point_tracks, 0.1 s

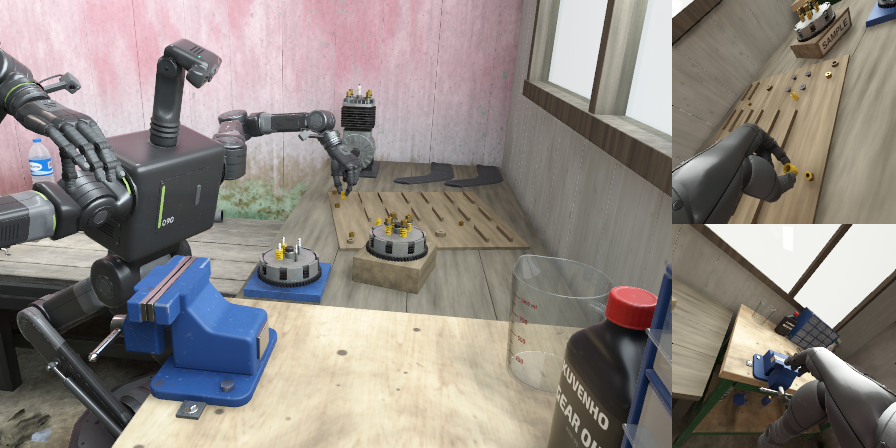R -375 -68 851, 28 95 16, 82 -15 -55, 96, tips 15 -12 123, 21 106 124, 4 106 125, -13 107 122, -28 104 102. L 24 -100 1671, -2 94 34, -78 -23 58, 3, tips 15 -34 124, 16 -59 126, 7 -44 68, -9 -40 60, -21 -40 54. Base. Camera 541, 2 -94 -34
0: (62.7, 101.8, 0.831)
1: (69.6, 185.7, 0.882)
2: (113.8, 171.0, 0.819)
3: (0.015, -0.012, 0.123)
4: (0.021, 0.106, 0.124)
5: (0.004, 0.106, 0.125)
6: (-0.013, 0.107, 0.122)
7: (-0.028, 0.104, 0.102)
10: (343.9, 150.7, 1.630)
11: (340.0, 189.2, 1.678)
12: (346.0, 190.6, 1.664)
13: (0.015, -0.034, 0.124)
14: (0.016, -0.059, 0.126)
15: (0.007, -0.044, 0.068)
16: (-0.009, -0.040, 0.060)
17: (-0.021, -0.040, 0.054)
base: (0.000, 0.000, 0.000)

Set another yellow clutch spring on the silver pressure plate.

0: (62.8, 101.9, 0.831)
1: (69.7, 185.7, 0.882)
2: (113.9, 171.1, 0.819)
10: (344.8, 151.0, 1.575)
11: (340.9, 190.8, 1.622)
12: (346.2, 192.2, 1.610)
13: (0.016, -0.045, 0.120)
14: (0.018, -0.048, 0.121)
15: (0.007, -0.044, 0.065)
16: (-0.009, -0.040, 0.058)
17: (-0.021, -0.040, 0.053)
